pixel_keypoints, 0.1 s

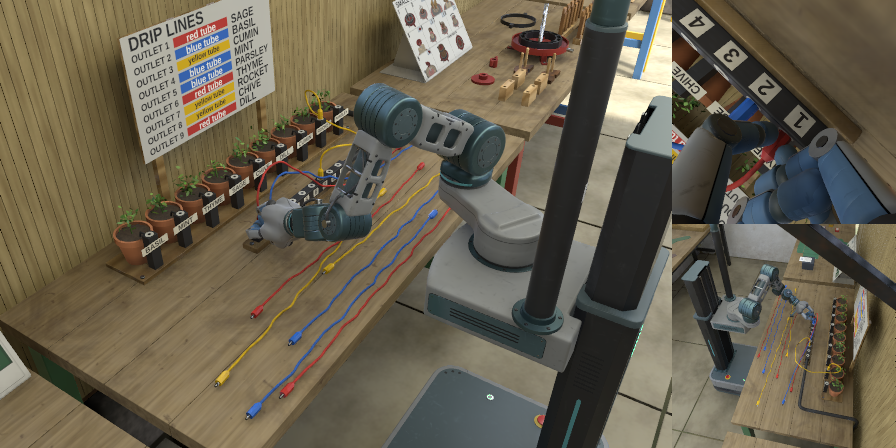R -177 -1 1483, -56 1 83, -73 46 -50, 4, tips 0 -20 158, -17 0 123, 0 2 149, 23 0 94. Base. Camera 916, -1 -82 -58

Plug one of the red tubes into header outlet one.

R449496499425494498421499500t500493498i494500490m500500499r501500505 B500500500
